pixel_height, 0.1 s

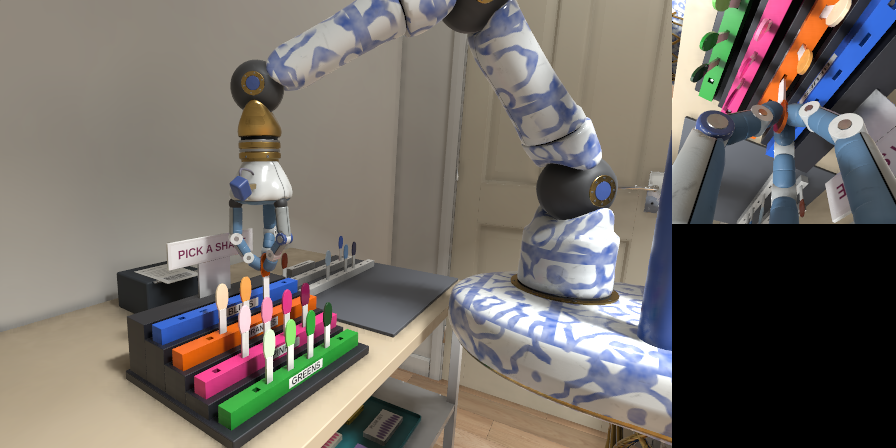R -104 167 587, 4 100 -3, -81 5 59, 0, tips 0 -9 146, 5 4 145, -6 4 146. Base. Camera 325, 0 18 98, 100 -3 0

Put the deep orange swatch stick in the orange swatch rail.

R263264153500500500514t501519489i480487484m519485485 B500500500
